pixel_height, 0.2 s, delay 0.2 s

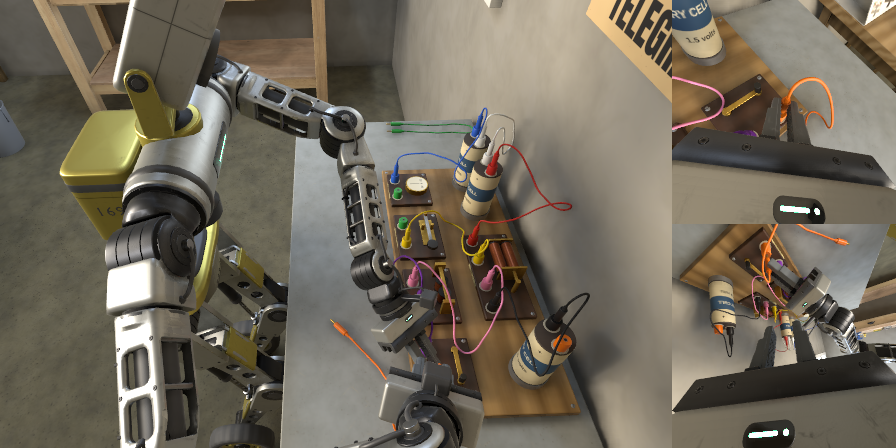R 125 586 240, 23 67 71, -95 0 30, 24. L 161 756 316, 51 62 -59, -75 -1 -66, 10. Base. Camera 845, -1 75 66, 100 2 0

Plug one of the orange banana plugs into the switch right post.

R431370258 L430367085500500500490 B500500500
